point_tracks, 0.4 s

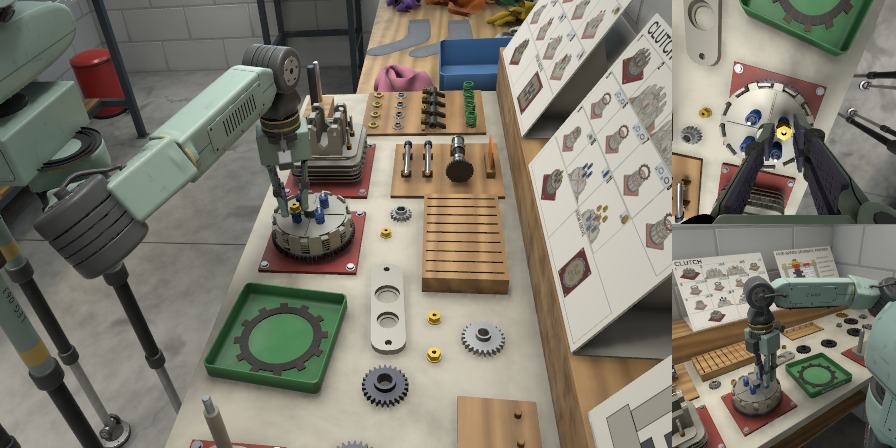R -75 -41 1010, 9 79 61, -99 14 -4, 24. Base. Camera 691, -9 -79 -61
0: (282.8, 140.6, 0.937)
1: (304.9, 198.2, 1.011)
2: (280.5, 201.7, 1.009)
base: (0.000, 0.000, 0.000)

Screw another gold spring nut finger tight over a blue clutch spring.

0: (281.8, 134.7, 0.931)
1: (304.6, 193.1, 1.004)
2: (279.1, 196.7, 1.002)
